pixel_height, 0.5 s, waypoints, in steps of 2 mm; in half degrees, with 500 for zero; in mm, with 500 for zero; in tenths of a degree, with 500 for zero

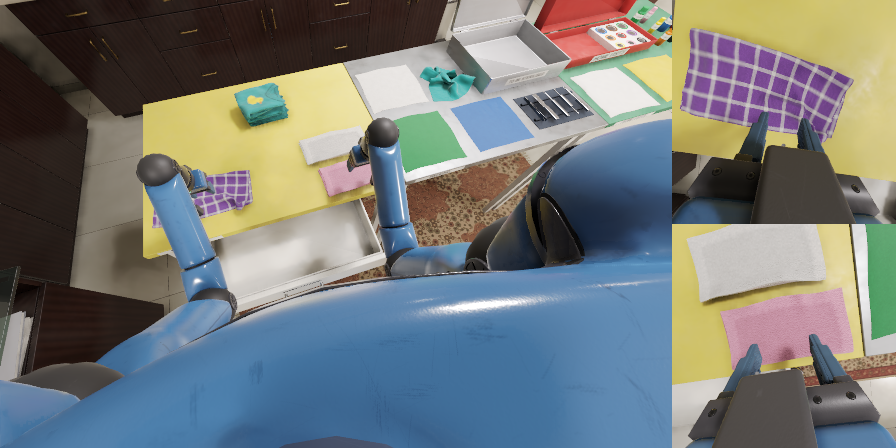R 80 648 510, -11 93 35, 95 0 31, 69. L -408 643 405, -12 93 36, 95 0 31, 43. Base. Camera 1561, 0 91 42, 100 0 0

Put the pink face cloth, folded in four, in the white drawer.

R361163456500500500500 L201190459500500500500 B519543501
